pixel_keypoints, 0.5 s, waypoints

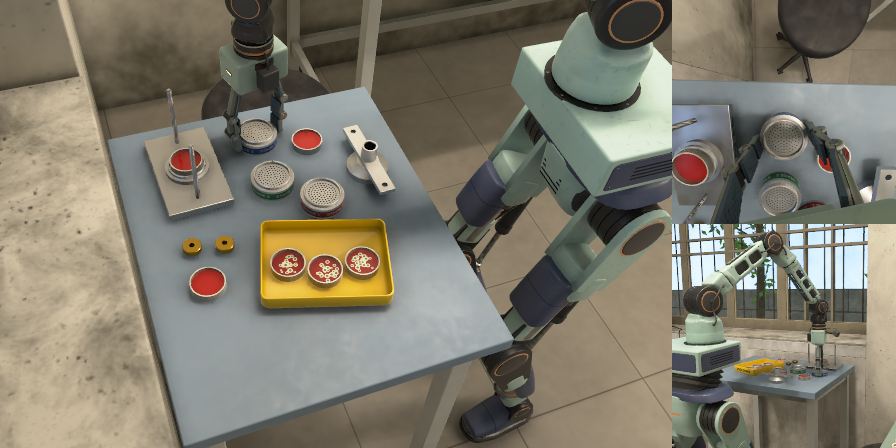R -142 -167 1286, -6 62 78, 80 -44 42, 72. Base. Camera 929, 5 -63 -78

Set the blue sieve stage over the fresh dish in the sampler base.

R407259466389354469429327468 B500500500
